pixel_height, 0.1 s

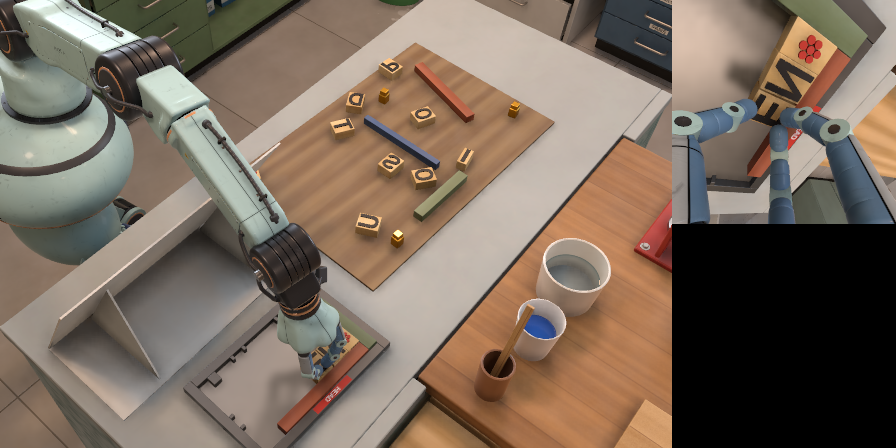R -15 1072 555, 19 97 -13, 72 -23 -65, 20, tips 0 -36 144, 9 -1 146, -10 -1 145. Base. Camera 1116, 1 79 62, 100 -1 0

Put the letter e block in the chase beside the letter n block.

R322364039500500500511t500483502i500505500m501505501
